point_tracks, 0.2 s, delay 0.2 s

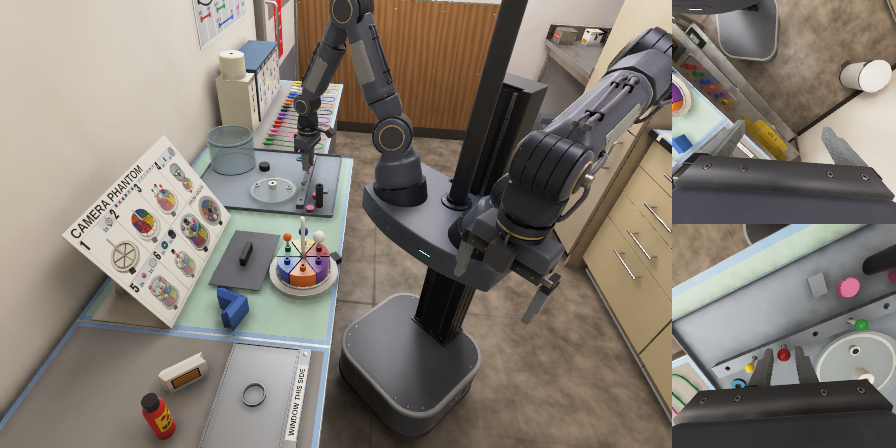R -98 -207 1353, -4 77 63, -40 57 -72, 30. L 245 103 600, -4 77 63, 64 50 -58, 110. Base. Camera 758, 4 -77 -63
0: (306.7, 132.2, 1.277)
1: (310.2, 160.5, 1.371)
2: (303.8, 167.1, 1.335)
10: (518.4, 230.4, 0.524)
11: (531.6, 316.0, 0.563)
12: (457.8, 265.4, 0.638)
base: (0.000, 0.000, 0.000)

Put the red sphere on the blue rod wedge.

0: (306.8, 133.2, 1.279)
1: (308.4, 163.3, 1.362)
2: (305.8, 166.0, 1.348)
